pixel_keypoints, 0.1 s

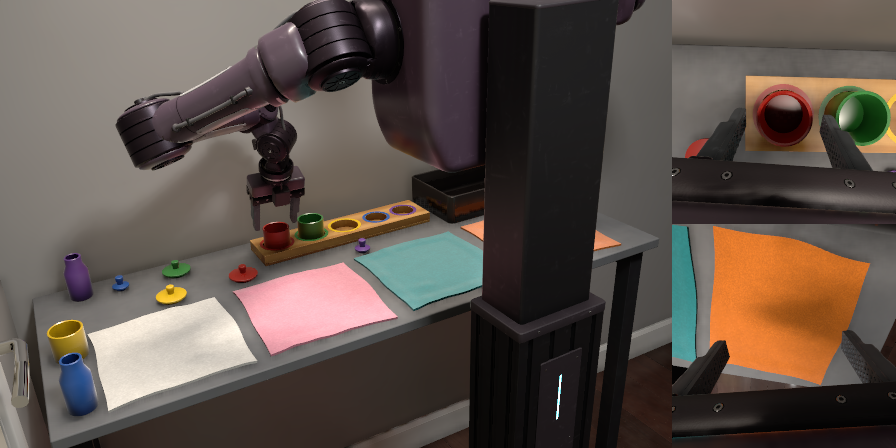R 432 -124 1417, 2 92 39, 77 -26 58, 110. L -130 -9 1425, -8 73 68, 92 -21 33, 72. Base. Camera 646, -7 -91 -41

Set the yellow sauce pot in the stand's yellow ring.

R706329500 L431413479451473481410488478 B500500500
